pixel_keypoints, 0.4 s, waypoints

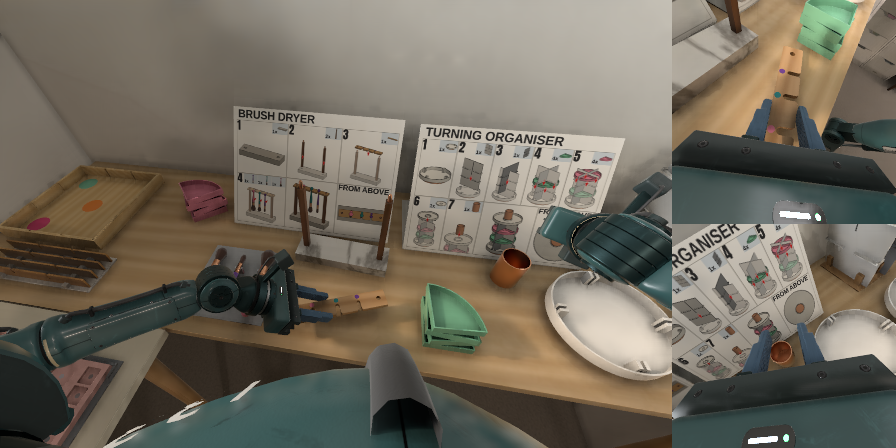R 405 8 499, 45 -9 89, 83 41 -38, 37. L -26 165 575, 79 30 54, 21 69 -69, 35. Base. Head 10 46. Camera 575, 0 -70 -72

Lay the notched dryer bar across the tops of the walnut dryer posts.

R756519500 L428479450485531446486518407 B500500500 E499499
